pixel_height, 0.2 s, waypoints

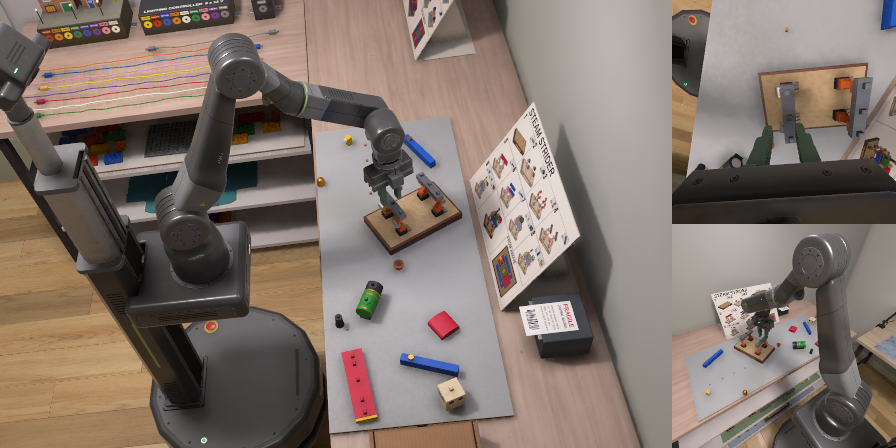R -29 1396 1205, 0 100 0, 87 0 48, 29. Base. Camera 1548, -9 77 63, 99 12 0

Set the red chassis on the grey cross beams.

R386210153500504500535 B500500500
